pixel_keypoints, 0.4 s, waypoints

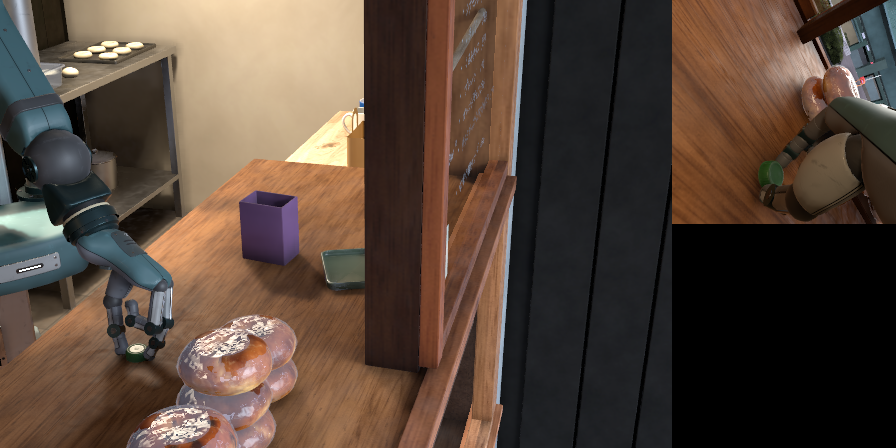R -236 143 1026, -9 99 9, 94 11 -32, 10, tips 14 30 124, 15 66 125, 6 44 70. Camera 544, -2 -92 -39

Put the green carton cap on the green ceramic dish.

R314519503299666501313670504t502511497i502487497m500500495
